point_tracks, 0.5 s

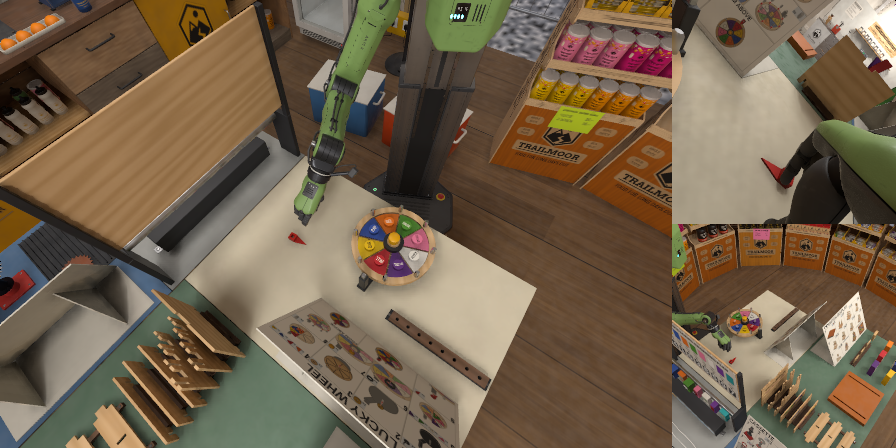R -78 -26 909, -12 40 91, -47 78 -40, 24, tips 15 19 124, 16 73 125, 6 44 74, -10 40 66. Base. Camera 849, -6 -46 -89
0: (311.1, 195.4, 0.800)
1: (313.0, 208.8, 0.918)
2: (305.6, 220.1, 0.900)
3: (0.015, 0.019, 0.124)
4: (0.016, 0.073, 0.125)
5: (0.006, 0.044, 0.074)
6: (-0.010, 0.040, 0.066)
base: (0.000, 0.000, 0.000)

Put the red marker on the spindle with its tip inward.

0: (289.3, 215.1, 0.789)
1: (294.6, 224.2, 0.909)
2: (285.4, 236.4, 0.892)
3: (0.015, 0.018, 0.125)
4: (0.015, 0.076, 0.125)
5: (0.006, 0.043, 0.074)
